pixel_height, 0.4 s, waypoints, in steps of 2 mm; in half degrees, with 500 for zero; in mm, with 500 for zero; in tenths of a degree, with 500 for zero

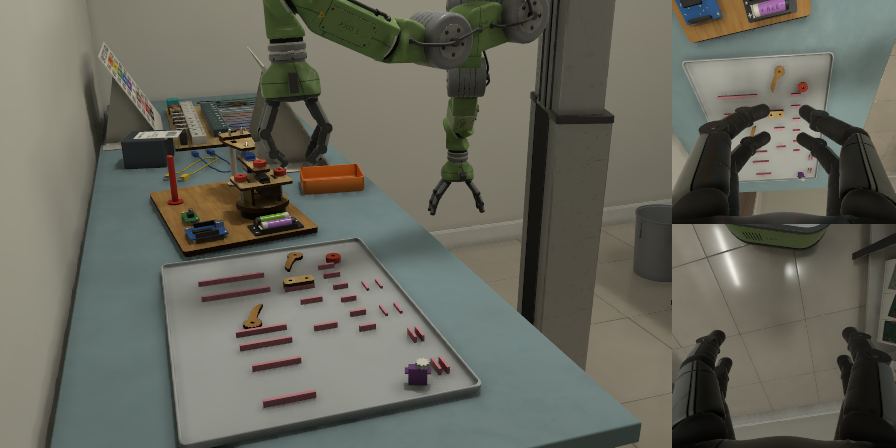R 338 715 1961, 0 100 0, -100 0 -6, 126, tips 18 -74 147, 18 74 147, -18 74 147, -18 -74 147. L -74 296 1083, 4 100 -8, 98 -2 19, 32, tips 18 24 147, 18 -24 147, -18 -24 147, -18 24 146. Base. Camera 1314, -1 36 93, 100 3 0

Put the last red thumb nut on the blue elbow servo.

R455207299500500500500t500500500i500500500m500500500r500500500 L334190480498476501499i500500500m500500500r500500500 B500500500
